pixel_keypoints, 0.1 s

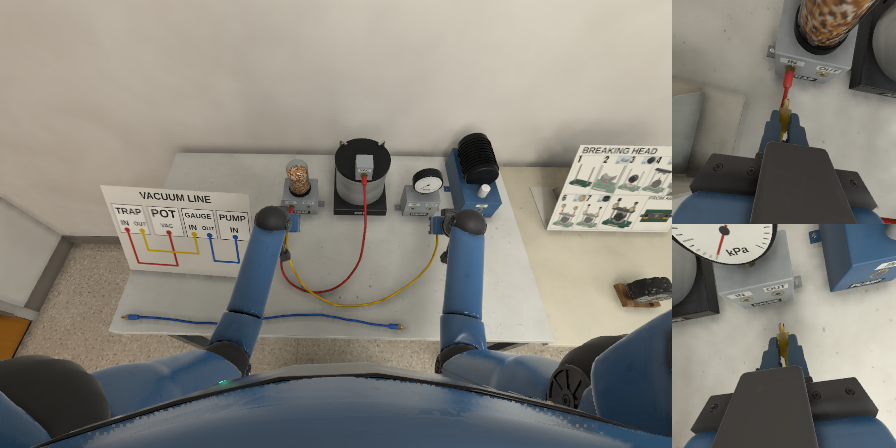R 307 8 934, 1 2 100, 100 2 -1, 14. L -147 1 938, 1 3 100, 100 1 -1, 14. Base. Camera 897, 0 -51 -86

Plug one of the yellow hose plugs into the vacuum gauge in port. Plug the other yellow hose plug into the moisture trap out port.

R610500507593501506599501506 L448497501459499501452499501 B500500500
